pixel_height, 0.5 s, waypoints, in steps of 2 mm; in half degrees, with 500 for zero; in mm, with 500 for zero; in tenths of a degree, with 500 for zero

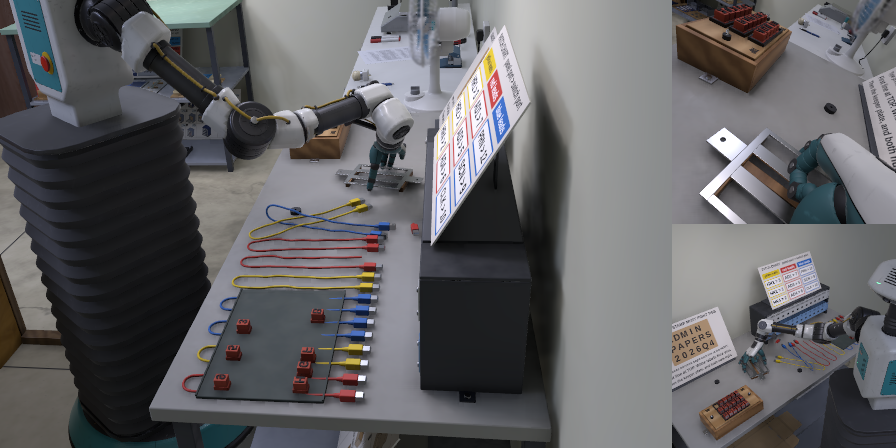R 48 714 1528, -23 97 4, 17 0 99, 65, tips 21 1 125, 20 40 65, 3 122 122, -14 119 117, -38 123 85. Base. Camera 1570, -3 48 88, 100 7 0

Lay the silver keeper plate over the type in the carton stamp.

R374176429500500500487t498518500i500503498m502486504r503486505 B500500500
